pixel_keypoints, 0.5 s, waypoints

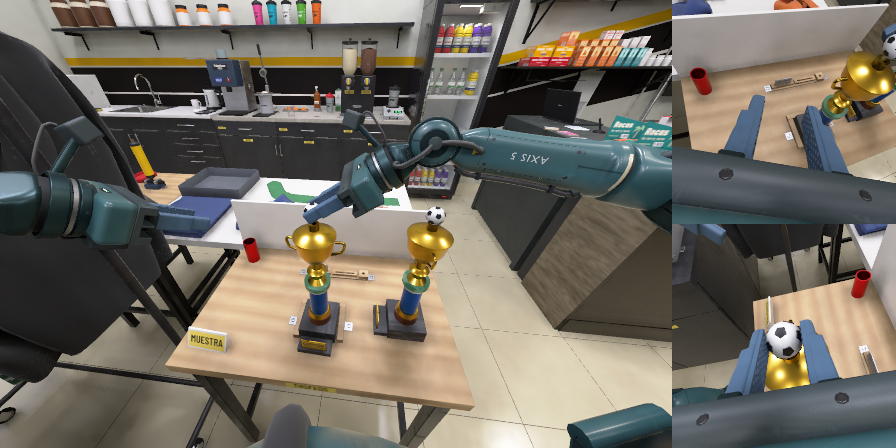R -38 -25 392, -82 42 40, 11 -57 81, 30. L -230 -8 360, 46 8 89, 83 32 -46, 36. Base. Camera 560, 0 -82 -57

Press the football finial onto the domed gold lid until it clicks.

R536445534476503543480483520 L249476498 B500500500
